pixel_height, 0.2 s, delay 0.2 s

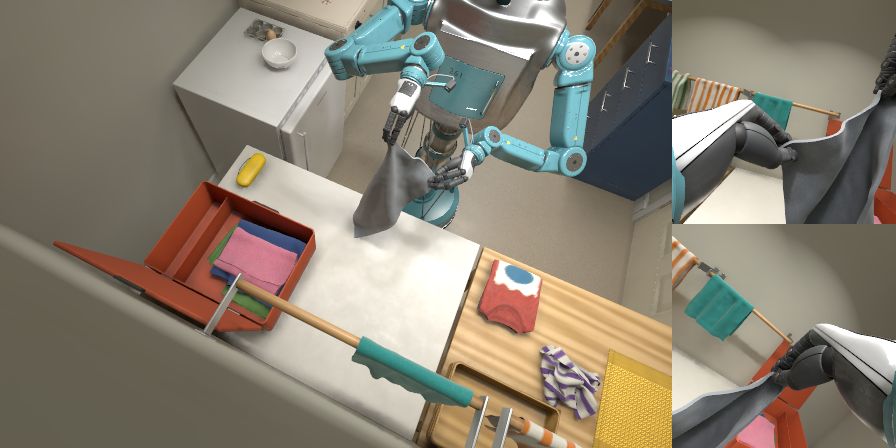R 149 757 573, -26 83 -49, -43 -55 -71, 0, tips 16 39 125, 22 49 125, 4 48 125. L 279 888 532, -91 31 -28, -10 48 87, 0, tips 16 -37 125, 22 -50 126, 5 -51 125. Base. Camera 1278, 1 91 41, 100 -2 0

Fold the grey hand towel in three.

R392135516497485501500t504533484i496479490m501492496 L441176408487508483500t503466484i496521490m500509495 B500500500
